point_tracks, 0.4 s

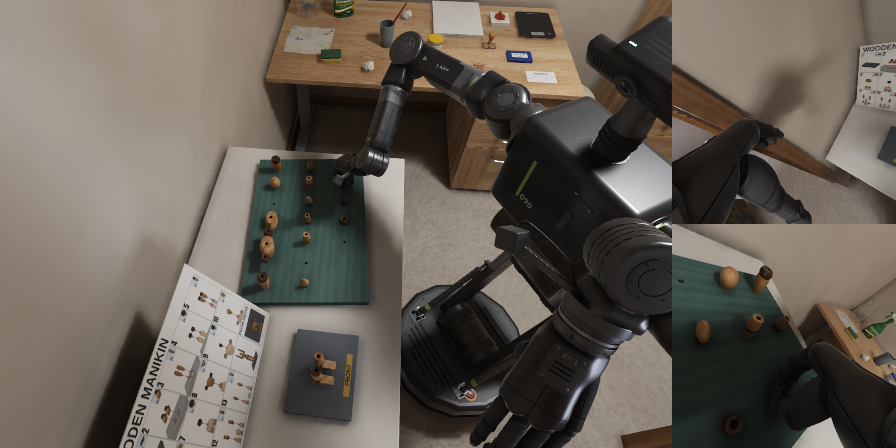R 24 -131 1303, -1 53 85, -58 -69 42, 16, tips 15 29 124, 24 60 125, 6 61 125, -10 41 57, -22 41 51. L 200 208 486, 1 55 83, 58 -68 44, 96, tips 15 12 123, 21 -106 124, 4 -106 125, -13 -107 122, -28 -104 102. Base. Camera 1050, -1 -55 -83
0: (343.5, 157.3, 1.201)
1: (346.0, 185.8, 1.295)
2: (339.2, 178.4, 1.310)
3: (0.015, 0.029, 0.124)
4: (0.024, 0.060, 0.125)
5: (0.006, 0.061, 0.125)
6: (-0.010, 0.041, 0.057)
7: (-0.022, 0.041, 0.051)
10: (543.1, 371.1, 0.387)
11: (520.3, 356.1, 0.512)
12: (481.2, 440.4, 0.461)
13: (0.015, 0.012, 0.123)
14: (0.021, -0.106, 0.124)
15: (0.004, -0.106, 0.125)
16: (-0.013, -0.107, 0.122)
17: (-0.028, -0.104, 0.102)
base: (0.000, 0.000, 0.000)

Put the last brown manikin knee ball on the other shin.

0: (342.6, 156.5, 1.147)
1: (343.9, 184.8, 1.244)
2: (339.3, 180.4, 1.253)
3: (0.016, 0.045, 0.119)
4: (0.023, 0.051, 0.123)
5: (0.006, 0.052, 0.121)
6: (-0.010, 0.042, 0.056)
7: (-0.021, 0.041, 0.051)
10: (543.6, 370.5, 0.386)
11: (520.7, 355.6, 0.512)
12: (481.6, 439.8, 0.461)
